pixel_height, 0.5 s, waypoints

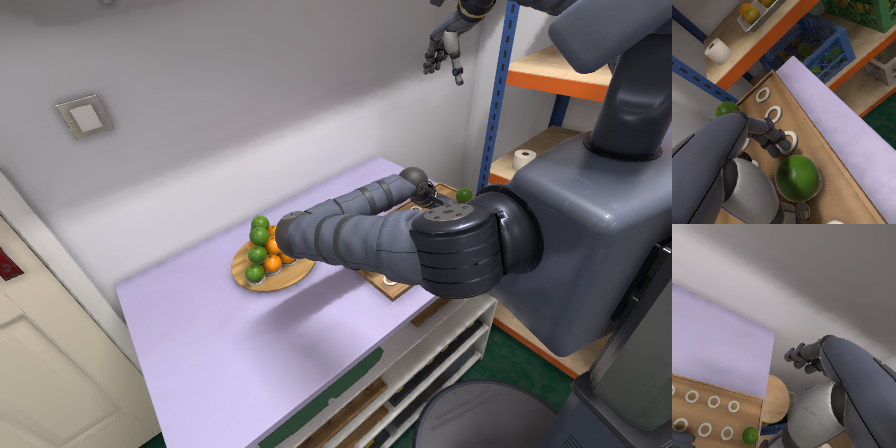R 219 253 844, 0 100 0, -38 0 92, 96, tips 15 -12 123, 21 106 124, 4 106 125, -13 107 122, -28 104 102. L 226 647 751, -1 100 0, -84 0 -54, 58, tips 15 -10 125, 24 -83 125, 7 -83 125, -10 -40 66, -21 -39 59. Base. Camera 706, -7 62 78, 99 11 0

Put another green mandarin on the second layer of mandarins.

R442073453 L441234041500500500472t500488500i500512500m500513500r500500501l500500500 B500500500
